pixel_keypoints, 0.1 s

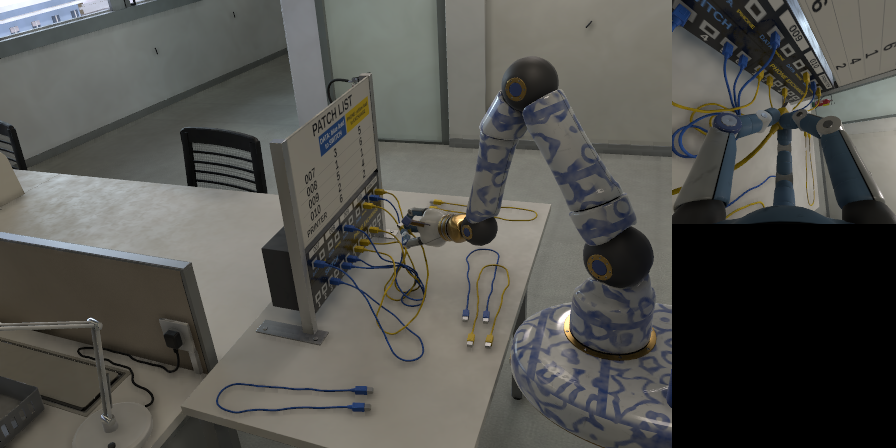R 176 9 1510, -49 0 87, 55 -77 31, 5, tips 0 -14 144, 3 1 141, -12 8 145. Base. Camera 938, -12 -87 -47

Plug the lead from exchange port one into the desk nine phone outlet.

R602475528564495515565486516t499520487i497499499m521475479 B500500500
